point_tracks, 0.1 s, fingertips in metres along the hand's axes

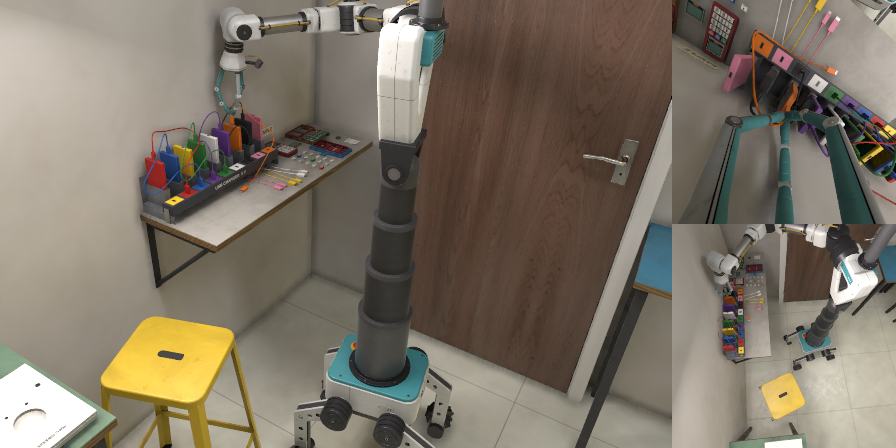R -348 -380 1919, -13 82 56, -49 44 -75, 0, tips 0 -5 201, 5 3 201, -6 5 201. Base. Camera 1737, 4 -85 -52
0: (232.1, 74.7, 1.851)
1: (233.0, 108.4, 1.926)
2: (229.2, 110.2, 1.911)
3 thumb: (0.000, -0.005, 0.201)
4 index: (0.005, 0.003, 0.201)
5 middle: (-0.006, 0.005, 0.201)
base: (0.000, 0.000, 0.000)

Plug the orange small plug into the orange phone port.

0: (231.4, 75.4, 1.854)
1: (234.1, 108.2, 1.936)
2: (226.8, 111.6, 1.906)
3 thumb: (0.000, 0.014, 0.194)
4 index: (-0.015, -0.009, 0.192)
5 middle: (0.014, -0.009, 0.191)
